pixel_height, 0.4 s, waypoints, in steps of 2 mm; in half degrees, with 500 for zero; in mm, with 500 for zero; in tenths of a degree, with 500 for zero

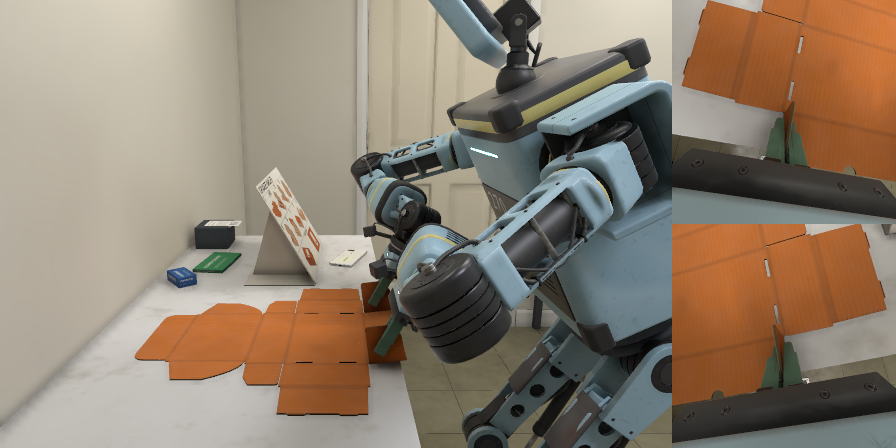R 85 427 1066, -46 89 0, 1 1 100, 2. L 81 426 835, -47 88 2, 2 -1 100, 2. Base. Camera 1223, 0 23 97, 100 1 0

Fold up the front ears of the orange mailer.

R373297401501499435498 L382345401498499435498 B500500500
